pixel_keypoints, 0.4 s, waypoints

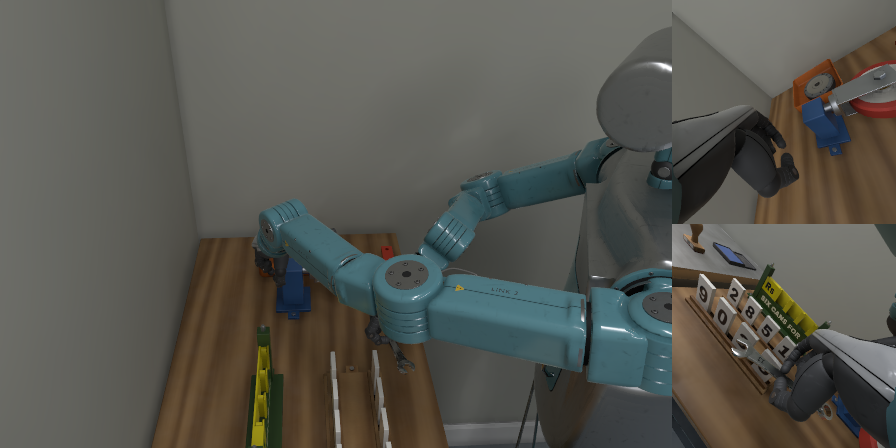R 97 215 1104, -3 89 45, -95 12 -30, 2, tips 18 34 106, 19 57 108, 7 44 63. L -124 109 1190, 0 84 54, 49 47 -73, 3, tips 18 -34 106, 18 -61 108, 6 -43 74. Base. Camera 1745, 0 -84 -54

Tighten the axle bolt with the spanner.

R531533556533612553525615554t500503498i500497498m500500501 L434505501439585502435578498t500500500i500501499m501500499 B500500500
